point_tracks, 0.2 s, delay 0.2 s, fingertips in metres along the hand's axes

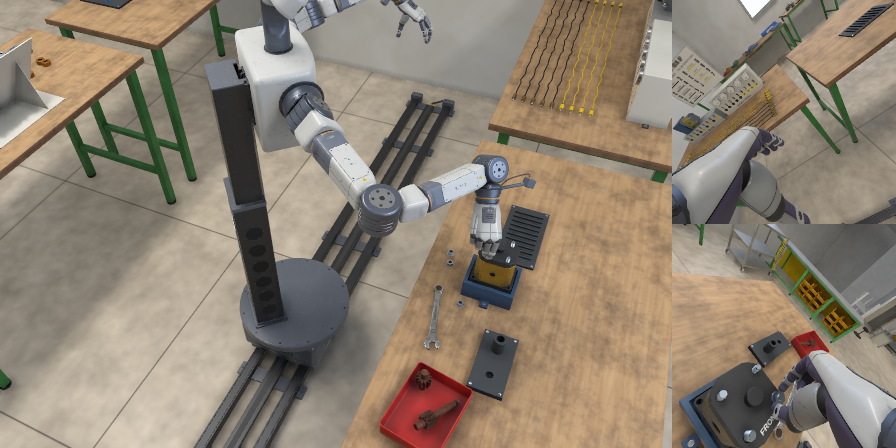R 396 71 1555, 3 69 73, -8 73 -68, 7, tips 15 31 124, 16 62 125, 6 45 63, -10 41 56, -22 42 51. L 291 -708 2244, 3 68 73, -92 -27 29, 96, tips 15 10 123, 21 -103 125, 4 -104 126, -13 -104 122, -29 -103 103. Base. Camera 1372, -3 -69 -73
0: (493.8, 218.5, 1.468)
1: (485.6, 246.2, 1.564)
2: (486.6, 254.0, 1.546)
3 thumb: (0.015, 0.031, 0.124)
4 index: (0.016, 0.062, 0.125)
5 middle: (0.006, 0.045, 0.063)
6 ring: (-0.010, 0.041, 0.056)
7 little: (-0.022, 0.042, 0.051)
10: (413.9, 5.9, 2.157)
11: (397.3, 33.4, 2.261)
12: (426.6, 38.7, 2.227)
13 thumb: (0.015, 0.010, 0.123)
14 index: (0.021, -0.103, 0.125)
15 middle: (0.004, -0.104, 0.126)
16 ring: (-0.013, -0.104, 0.122)
17 little: (-0.029, -0.103, 0.103)
base: (0.000, 0.000, 0.000)

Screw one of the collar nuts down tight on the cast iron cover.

0: (492.6, 218.4, 1.468)
1: (481.1, 247.4, 1.562)
2: (490.5, 253.1, 1.547)
3 thumb: (0.016, 0.030, 0.123)
4 index: (0.016, 0.063, 0.125)
7 little: (-0.021, 0.041, 0.051)
10: (413.5, 5.7, 2.156)
11: (397.0, 33.3, 2.260)
12: (426.3, 38.6, 2.226)
15 middle: (0.004, -0.105, 0.126)
17 little: (-0.028, -0.103, 0.103)
